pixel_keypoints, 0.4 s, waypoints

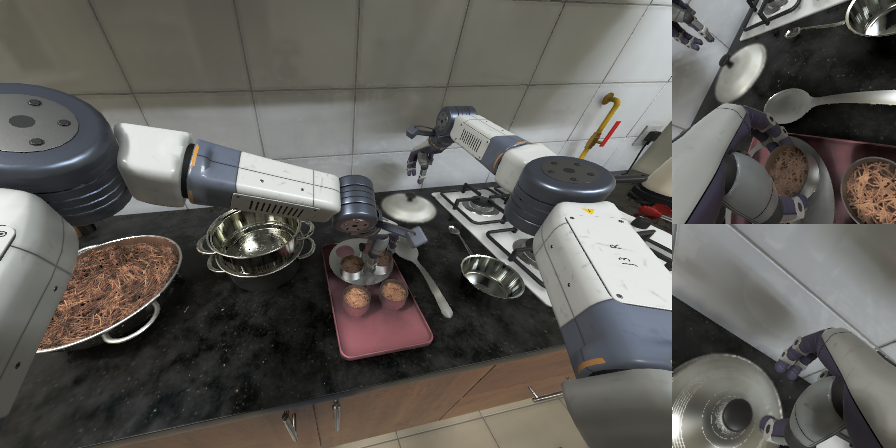R 273 -164 764, 0 80 60, -14 -59 80, 48, tips 15 16 124, 24 78 126, 6 79 125, -10 41 66, -21 39 59. L 104 81 526, 0 79 61, -63 47 -62, 49, tips 15 -13 124, 24 -77 125, 6 -77 125, -11 -43 56, -22 -42 51. Base. Head -10 37. Camera 1300, 0 -80 -60

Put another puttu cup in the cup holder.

R586373500t500500500i499501500m501500500r500500500l501500499 L550491507536562515548543497t500486498i500506499m500507498r500500500l501501501
